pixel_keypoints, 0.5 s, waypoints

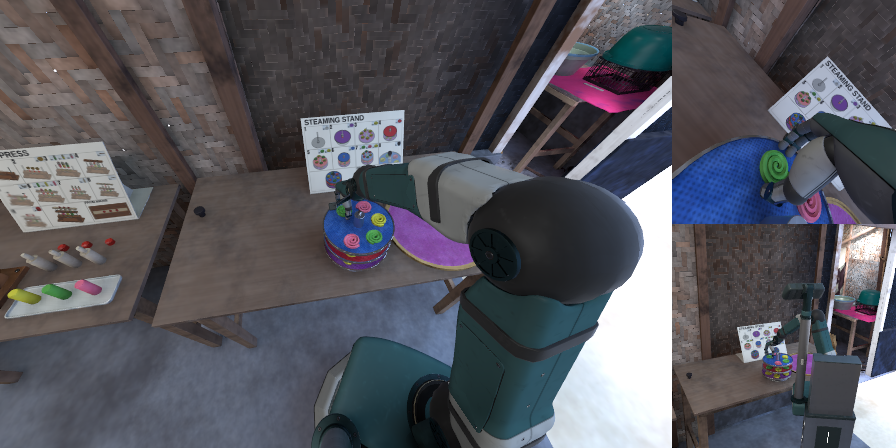R 26 -52 735, 0 61 79, -30 -76 58, 53, tips 15 12 124, 21 80 125, 4 79 125. Base. Head 24 53. Camera 709, 0 -60 -80

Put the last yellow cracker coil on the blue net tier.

R511414450513473452505447462t500501500i500500500m500502500 B500500500
